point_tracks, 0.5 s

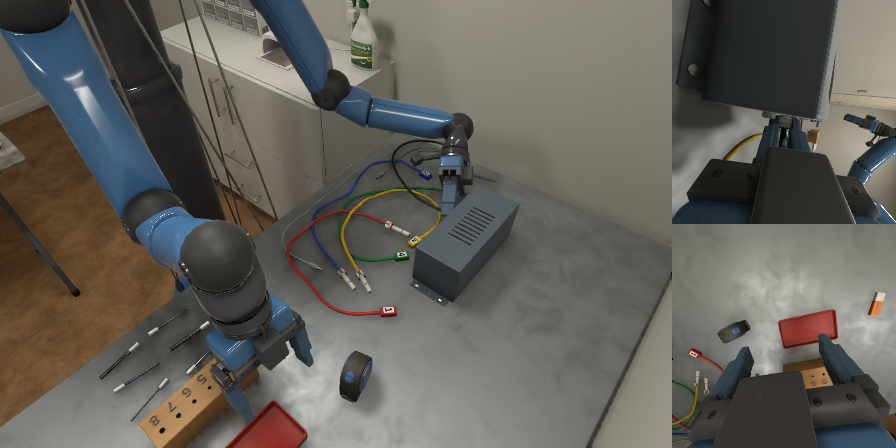R -82 211 589, 19 80 57, -69 52 -50, 94. L 252 -23 987, -18 93 -33, -35 -37 -86, 17. Base. Camera 1553, -5 -70 -71
0: (246.7, 320.5, 0.521)
1: (304.8, 352.0, 0.618)
2: (239.9, 412.1, 0.561)
10: (452.5, 165.5, 1.027)
11: (446.5, 209.5, 0.971)
12: (448.6, 216.0, 1.003)
base: (0.000, 0.000, 0.000)

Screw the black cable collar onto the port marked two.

0: (246.7, 320.8, 0.520)
1: (304.8, 352.3, 0.618)
2: (240.0, 412.3, 0.561)
10: (441.1, 160.6, 0.958)
11: (443.9, 215.7, 0.975)
12: (450.9, 211.6, 0.999)
